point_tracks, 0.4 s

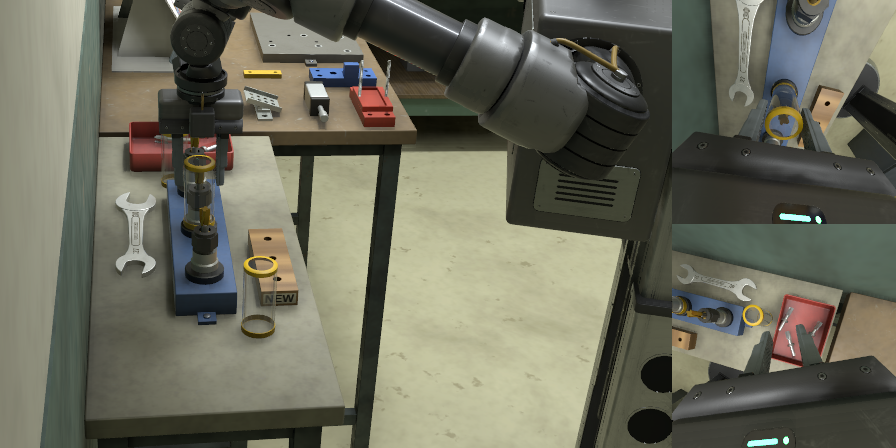R -243 -259 1706, -41 89 20, -59 -42 68, 34. L -190 -67 1480, -8 87 48, 98 -2 19, 45. Base. Camera 786, 7 -87 -48
0: (211.9, -9.1, 1.682)
1: (191.5, 66.4, 1.687)
2: (174.9, 55.6, 1.724)
10: (199.7, 93.9, 1.423)
11: (221.9, 174.2, 1.487)
12: (174.6, 174.6, 1.474)
base: (0.000, 0.000, 0.000)

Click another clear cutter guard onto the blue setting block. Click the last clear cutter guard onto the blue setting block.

0: (212.4, -9.0, 1.682)
1: (192.0, 66.5, 1.687)
2: (175.3, 55.7, 1.724)
10: (199.9, 91.9, 1.422)
11: (228.3, 172.3, 1.487)
12: (168.6, 172.8, 1.471)
